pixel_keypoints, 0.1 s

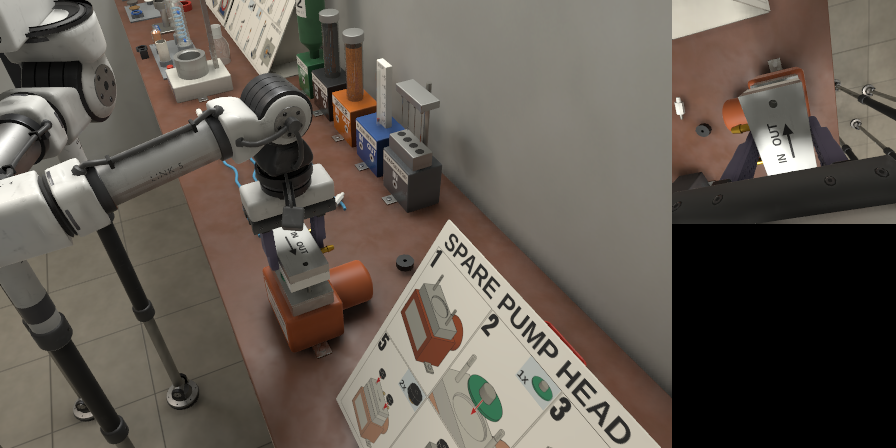R -56 39 754, 5 75 66, -92 30 -27, 56. Base. Camera 662, -5 -75 -66

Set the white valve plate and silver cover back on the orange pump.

R450441503479533500439554506 B500500500
